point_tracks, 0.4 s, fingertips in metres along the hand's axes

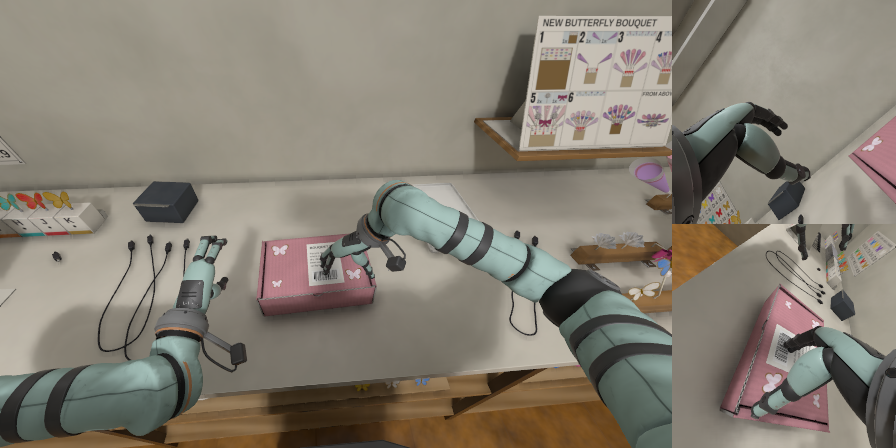R 25 102 545, 10 73 68, -97 -7 22, 81, tips 13 -11 103, 18 89 104, 5 91 107. L -208 69 465, -4 -19 98, 1 98 19, 60, tips 12 -3 104, 18 -76 106, 3 -75 105. Base. Camera 1368, 1 -71 -70
0: (342.4, 231.2, 0.463)
1: (370.5, 273.8, 0.533)
2: (324.2, 268.3, 0.556)
3 thumb: (0.013, -0.011, 0.103)
4 index: (0.018, 0.089, 0.104)
5 middle: (0.005, 0.091, 0.107)
10: (185.8, 290.8, 0.347)
11: (223.0, 281.8, 0.473)
12: (218.6, 239.8, 0.457)
13 thumb: (0.012, -0.003, 0.104)
14 index: (0.018, -0.076, 0.106)
15 middle: (0.003, -0.075, 0.105)
base: (0.000, 0.000, 0.000)

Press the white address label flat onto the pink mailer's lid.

0: (343.0, 241.7, 0.464)
1: (371.7, 282.7, 0.534)
2: (325.5, 277.5, 0.556)
3 thumb: (0.013, -0.011, 0.104)
5 middle: (0.005, 0.088, 0.106)
10: (185.9, 291.1, 0.347)
11: (223.1, 282.0, 0.472)
12: (218.7, 239.9, 0.457)
